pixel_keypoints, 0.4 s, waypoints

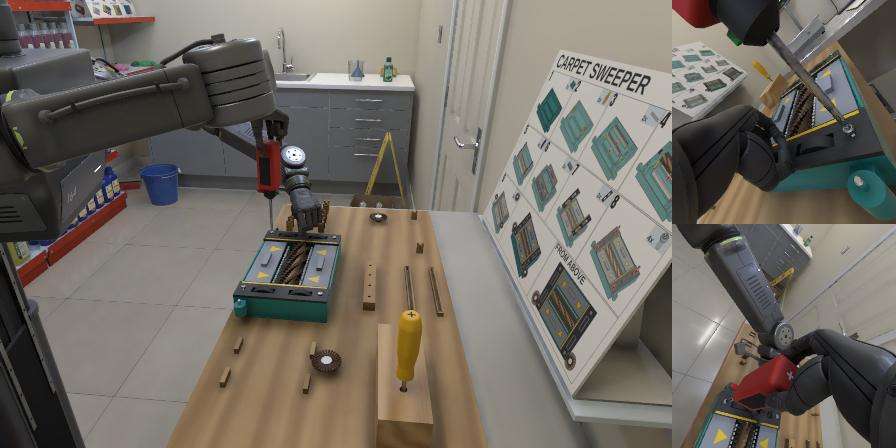R -149 -165 958, 1 90 44, 37 -41 83, 35, tips 11 14 104, 20 61 105, 5 62 105, -9 36 47, -18 35 43. L -77 31 1042, 10 99 13, -32 -9 94, 0, tips 14 -35 88, 17 -44 91, 6 -36 59, -9 -34 52, -18 -33 47. Base. Camera 548, 1 -90 -44

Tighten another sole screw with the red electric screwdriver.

R427307503427394510437387497t508544481i497480493m499477490r500500500l500500500 L462445502465519505468520498t500501501i500502499r500500500l500500500
